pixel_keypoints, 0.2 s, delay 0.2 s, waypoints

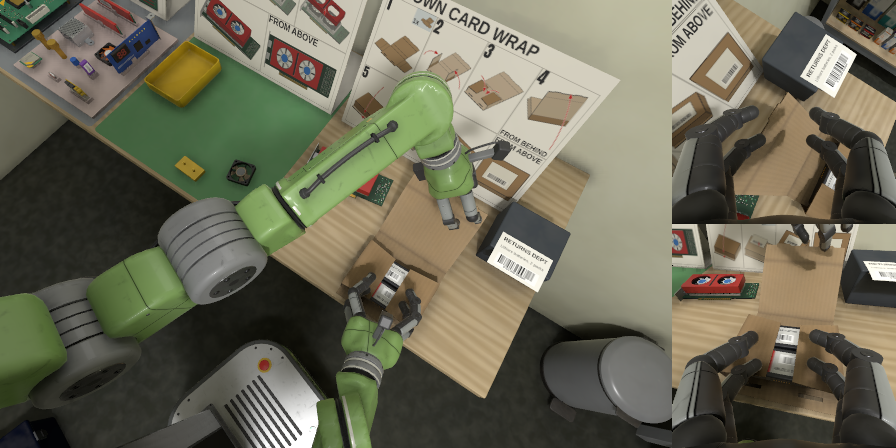R 92 126 661, 33 -56 76, 92 37 -13, 56, tips 18 -36 147, 18 36 146, -18 36 147, -18 -36 146. L 229 -40 652, 49 42 76, -8 89 -45, 55, tips 18 35 146, 18 -36 146, -18 -30 146, -18 36 147. Base. Camera 717, 2 -35 -94

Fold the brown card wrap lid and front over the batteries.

R534683514530593514568616516t500500500i500499500m500507502r500497501 L612410598629486585625437583t500499500i500500500m500495500r500500500 B500500500
